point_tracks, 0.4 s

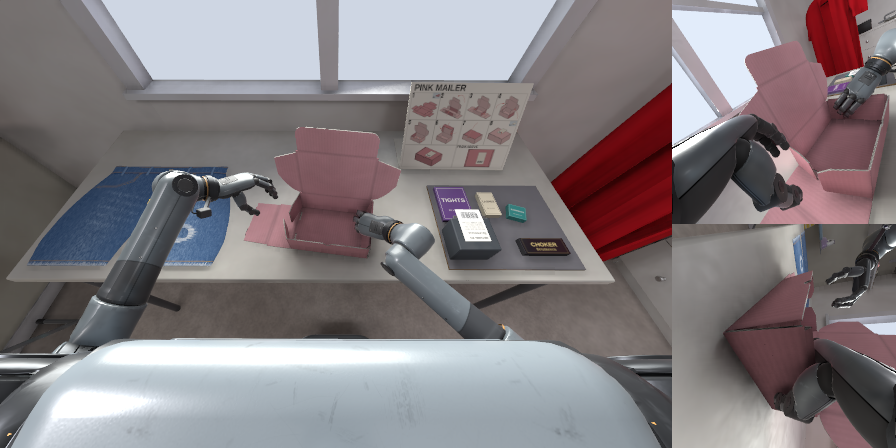R 110 1 740, 13 -17 98, -97 -23 9, 15, tips 16 36 122, 25 67 125, 6 67 124, -14 65 121. L -213 -63 662, 38 46 81, -64 76 -13, 53, tips 16 -12 123, 27 -82 125, 6 -82 125, -16 -82 121. Base. Camera 668, 0 -52 -85
0: (368.8, 230.7, 0.623)
1: (373.4, 224.4, 0.739)
2: (363.0, 222.0, 0.742)
3: (0.016, 0.036, 0.122)
4: (0.025, 0.067, 0.125)
5: (0.006, 0.067, 0.124)
6: (-0.014, 0.065, 0.121)
10: (232.9, 176.2, 0.565)
11: (254.6, 211.0, 0.657)
12: (271.5, 192.5, 0.667)
13: (0.016, -0.012, 0.123)
14: (0.027, -0.082, 0.125)
15: (0.006, -0.082, 0.125)
16: (-0.016, -0.082, 0.121)
base: (0.000, 0.000, 0.000)

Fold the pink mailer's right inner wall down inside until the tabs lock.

0: (368.6, 230.8, 0.625)
1: (371.1, 224.0, 0.742)
2: (365.0, 222.6, 0.743)
3: (0.019, 0.055, 0.114)
4: (0.024, 0.055, 0.120)
5: (0.006, 0.059, 0.122)
6: (-0.014, 0.060, 0.119)
10: (232.6, 174.9, 0.560)
11: (243.7, 208.6, 0.659)
12: (265.5, 190.9, 0.675)
13: (0.017, -0.007, 0.123)
14: (0.027, -0.086, 0.125)
15: (0.006, -0.086, 0.125)
16: (-0.016, -0.086, 0.121)
